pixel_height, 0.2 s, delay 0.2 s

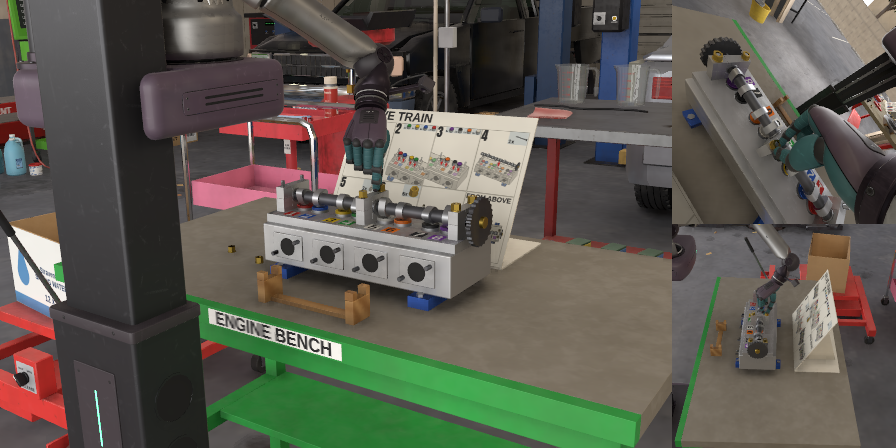R 63 327 1435, -1 100 -1, -16 -1 -99, 0, tips 17 39 124, 16 56 125, 6 45 62, -11 43 56, -22 42 51. Base. Camera 499, -1 27 96, 100 3 0

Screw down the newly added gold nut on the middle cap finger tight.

R378182173500503499500t508530484i506473486m500500500r500500500l501500501 B500500500
